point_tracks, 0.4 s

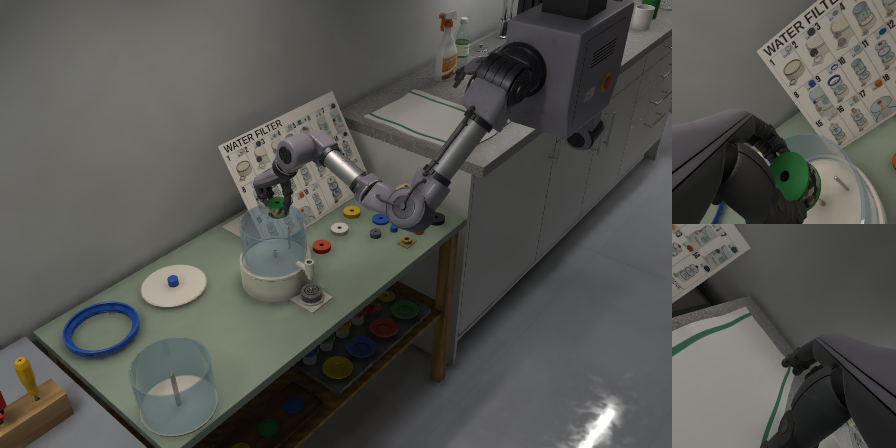R 450 -443 2246, 4 60 80, -78 -47 40, 96, tips 15 -12 123, 26 105 124, 5 106 125, -16 106 122, -40 102 103. L -157 -54 1821, 6 83 55, 76 32 -56, 47, tips 15 -15 124, 23 -78 125, 5 -77 125, -12 -43 56, -28 -40 51. Base. Camera 1245, -3 -82 -57
0: (475.7, 60.3, 2.150)
1: (486.6, 96.0, 2.223)
2: (456.3, 82.1, 2.270)
3: (0.015, -0.012, 0.123)
4: (0.026, 0.105, 0.124)
5: (0.005, 0.106, 0.125)
6: (-0.016, 0.106, 0.122)
7: (-0.040, 0.102, 0.103)
10: (271.6, 163.2, 1.755)
11: (285.6, 206.5, 1.803)
12: (267.6, 198.9, 1.840)
13: (0.015, -0.015, 0.124)
14: (0.023, -0.078, 0.125)
15: (0.005, -0.077, 0.125)
16: (-0.012, -0.043, 0.056)
17: (-0.028, -0.040, 0.051)
base: (0.000, 0.000, 0.000)

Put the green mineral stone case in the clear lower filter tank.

0: (475.8, 60.3, 2.150)
1: (486.8, 96.0, 2.223)
2: (456.4, 82.1, 2.270)
10: (267.4, 186.9, 1.782)
11: (278.1, 227.8, 1.837)
12: (264.7, 220.8, 1.866)
13: (0.018, -0.044, 0.117)
14: (0.022, -0.063, 0.122)
15: (0.005, -0.063, 0.122)
16: (-0.012, -0.042, 0.056)
